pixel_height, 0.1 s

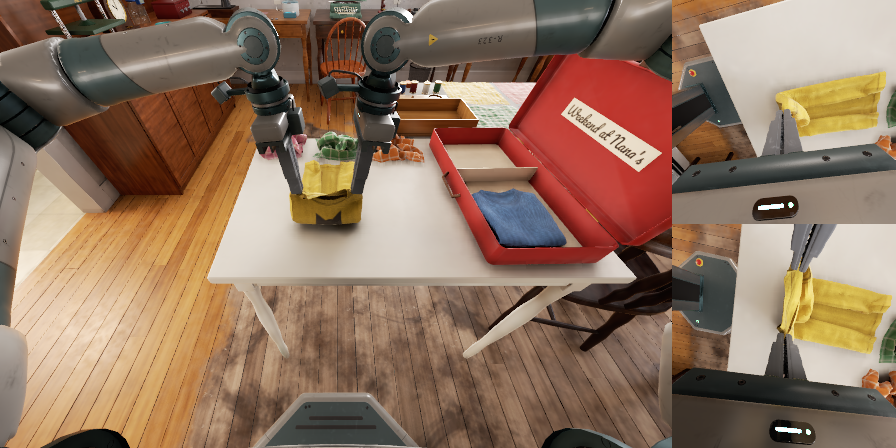R 46 351 421, -12 99 -4, -5 3 100, 3. L -85 351 421, 12 99 -4, 6 3 100, 2. Base. Head 0 48. Camera 476, 0 75 67, 100 0 0

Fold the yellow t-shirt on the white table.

R356182128499502500501 L296182128499498500499 B500500500
